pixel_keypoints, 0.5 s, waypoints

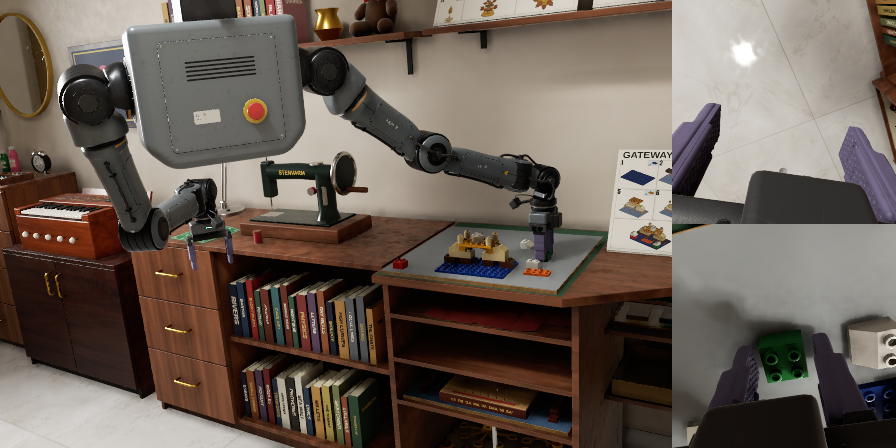R 570 79 1805, 9 96 25, -59 25 -76, 44. L -355 109 1894, 9 96 25, 93 -17 33, 94. Base. Camera 1367, -9 -96 -25

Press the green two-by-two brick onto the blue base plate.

R705477500706539490704541509 L371494500 B500500500
